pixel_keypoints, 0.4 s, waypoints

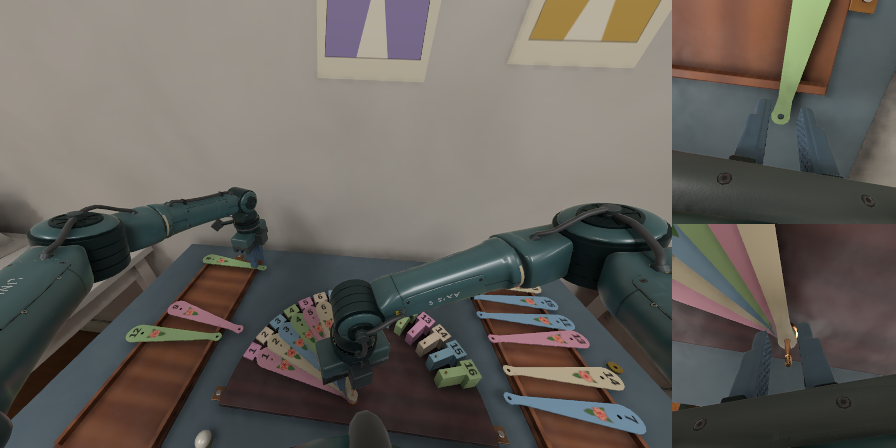R 26 286 415, 0 83 56, 95 -17 26, 25. L -244 111 694, 0 83 56, 22 -54 81, 25. Base. Camera 531, 0 -83 -56

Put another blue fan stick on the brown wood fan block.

R554655418531713447557714417 L412505500425543505416561494 B500500500
